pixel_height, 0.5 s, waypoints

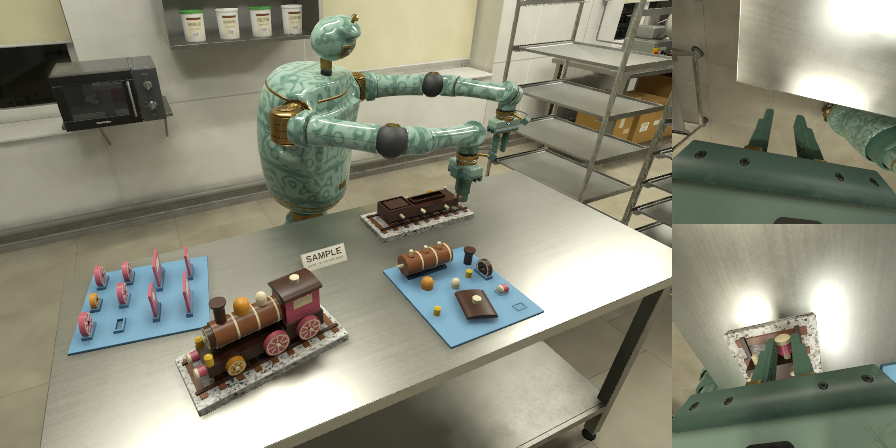R 399 658 1249, 0 100 0, 41 -1 -91, 20. L 612 618 1554, 0 100 0, -91 0 -41, 30. Base. Camera 719, -1 52 85, 100 1 0

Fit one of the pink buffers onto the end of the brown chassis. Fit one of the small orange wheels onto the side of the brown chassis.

R457196060500500500496 L498148100500500500500
